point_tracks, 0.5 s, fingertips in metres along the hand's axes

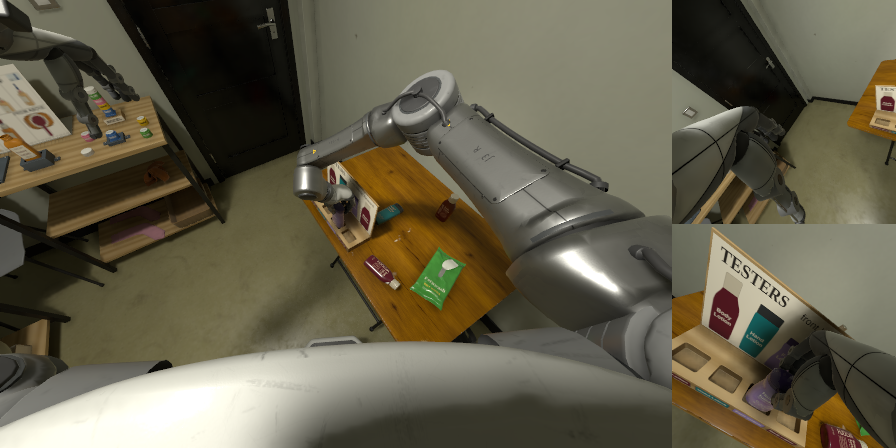R 9 -56 812, 0 54 84, 86 -44 28, 25, tips 15 30 134, 25 71 135, 7 72 135, -11 66 132. L -419 -213 424, 0 55 84, 7 83 -55, 104, tips 9 10 133, 25 -112 135, 6 -113 135, -11 -113 131. Base. Camera 769, 0 -55 -84
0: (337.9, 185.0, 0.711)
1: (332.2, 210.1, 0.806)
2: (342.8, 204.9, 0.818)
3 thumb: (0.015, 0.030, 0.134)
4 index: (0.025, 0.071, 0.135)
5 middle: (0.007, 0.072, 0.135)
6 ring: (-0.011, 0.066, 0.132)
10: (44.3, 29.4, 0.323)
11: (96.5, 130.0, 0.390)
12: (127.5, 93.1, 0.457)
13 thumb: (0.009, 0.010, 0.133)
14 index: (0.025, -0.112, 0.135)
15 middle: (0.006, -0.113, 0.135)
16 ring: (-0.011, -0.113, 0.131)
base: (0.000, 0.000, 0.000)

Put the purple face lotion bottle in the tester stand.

0: (337.8, 187.9, 0.722)
1: (334.0, 211.4, 0.820)
2: (340.9, 208.0, 0.828)
3 thumb: (0.017, 0.057, 0.125)
4 index: (0.023, 0.054, 0.130)
5 middle: (0.006, 0.061, 0.131)
6 ring: (-0.011, 0.067, 0.131)
10: (44.2, 29.5, 0.323)
11: (96.4, 130.0, 0.390)
12: (127.3, 93.1, 0.457)
